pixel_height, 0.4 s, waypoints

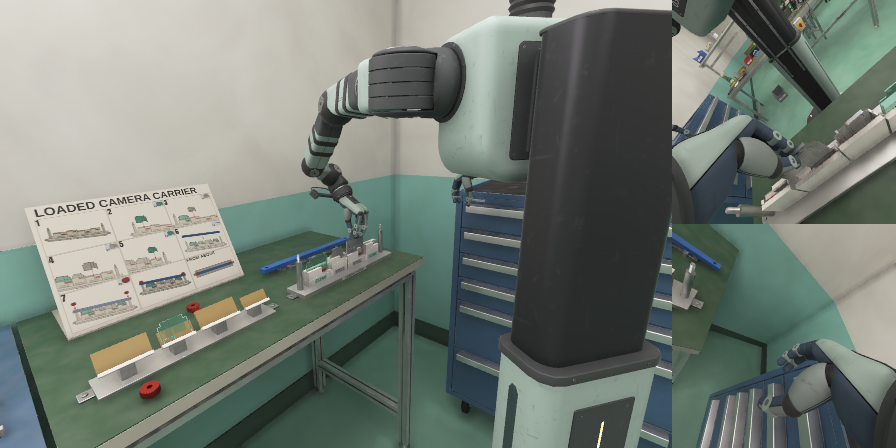R 384 210 1021, 0 100 0, -22 0 98, 46, tips 13 10 105, 20 69 105, 5 68 105, -8 34 56. L 47 286 957, -1 100 -9, -80 5 60, 1, tips 12 -31 105, 20 -43 106, 5 -45 106, -8 -35 50. Base. Camera 391, -1 25 97, 100 4 0

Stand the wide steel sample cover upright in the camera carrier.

R461200181500500500500t500499500i500500500r500500500 L353238092505500496499t502492498i499504499m500503499r500500500 B500500500
